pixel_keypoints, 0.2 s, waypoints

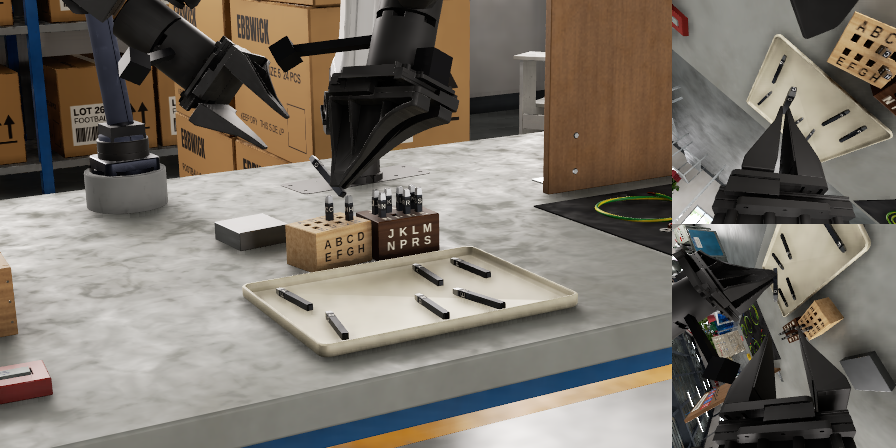R -66 -95 1081, 79 61 -11, -59 79 18, 34. L 4 -44 1017, -19 97 -13, 65 22 73, 5. Camera 330, -3 -97 -26

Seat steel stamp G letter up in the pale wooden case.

R345245490460318491424393492 L532225509504412508491402511
